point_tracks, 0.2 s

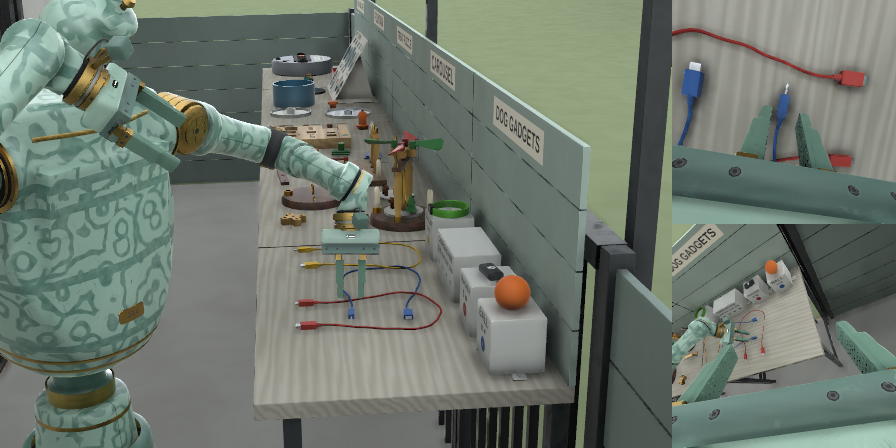R -227 -118 1269, 77 49 41, 6 59 -81, 110. L 29 132 1772, 0 100 -8, -100 0 3, 28. Camera 712, -2 -95 -31
0: (95.7, 90.3, 1.220)
1: (175.2, 115.0, 1.322)
2: (167.4, 162.9, 1.217)
10: (349.7, 229.3, 1.782)
11: (337.3, 291.1, 1.772)
12: (362.1, 291.1, 1.771)

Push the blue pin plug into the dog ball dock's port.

0: (95.6, 90.4, 1.220)
1: (175.2, 115.0, 1.322)
2: (167.3, 162.9, 1.217)
10: (349.9, 230.1, 1.781)
11: (337.6, 292.0, 1.772)
12: (362.4, 292.0, 1.771)
